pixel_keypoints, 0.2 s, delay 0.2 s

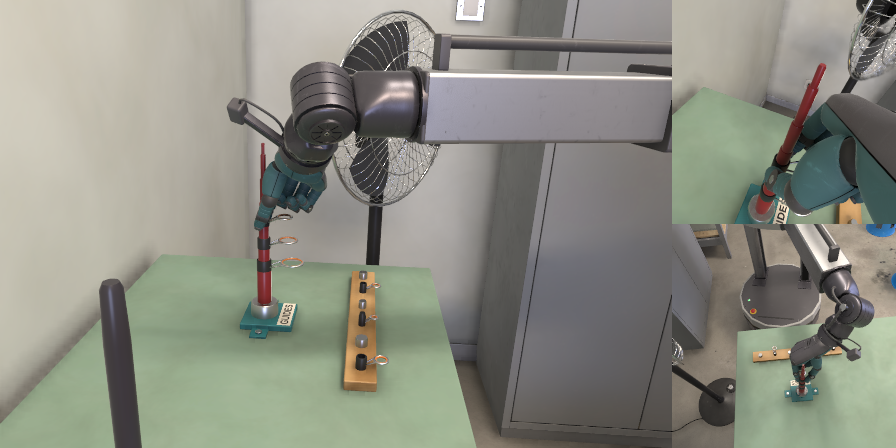R -100 -4 771, -43 84 34, 12 -32 94, 0, tips 19 42 121, 15 67 123, 7 32 69, -8 28 64, -17 31 56. Camera 404, 3 -95 -32

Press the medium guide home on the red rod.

R463382506427501502432492507t499511495i502488497m500500500r500500499l500500501
